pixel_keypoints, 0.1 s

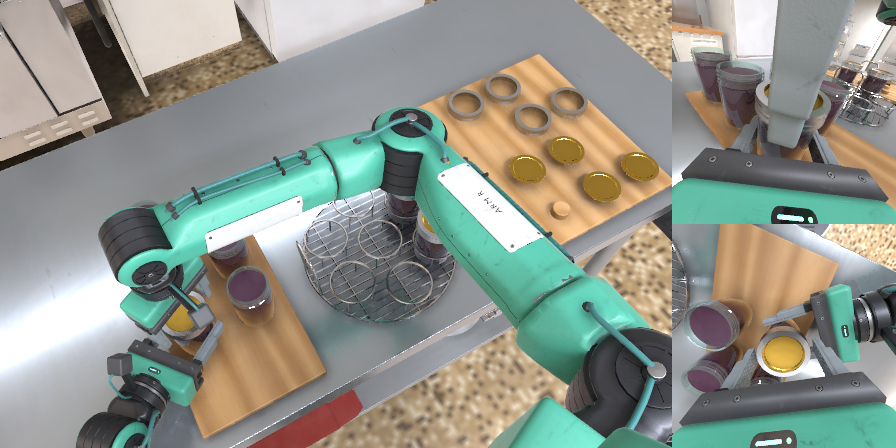R -225 134 823, 2 52 86, -52 74 -43, 82. L -221 155 878, 36 -66 66, 93 30 -20, 65. Base. Camera 882, -2 -52 -86

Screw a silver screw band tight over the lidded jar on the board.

R324581500356586505339683495 L316741501380656502341633499 B500500500
